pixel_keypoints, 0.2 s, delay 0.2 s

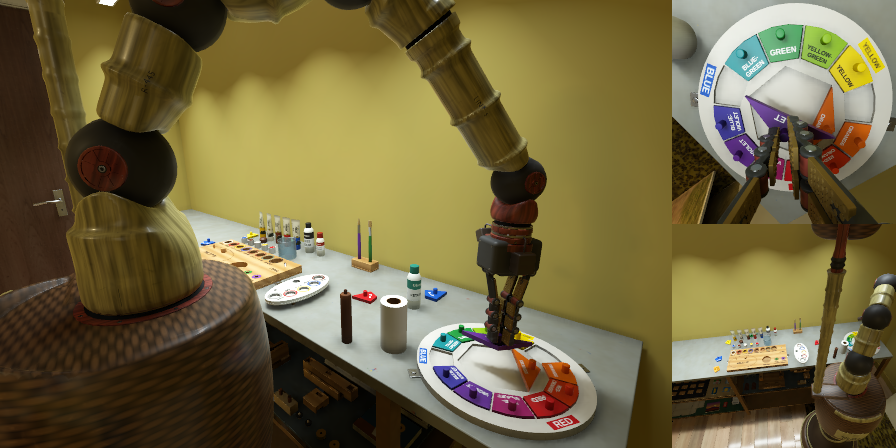R 302 198 611, -1 98 21, 99 -3 16, 9. Base. Camera 446, -3 -97 -25

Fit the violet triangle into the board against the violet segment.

R658600460644693469656696452 B500500500
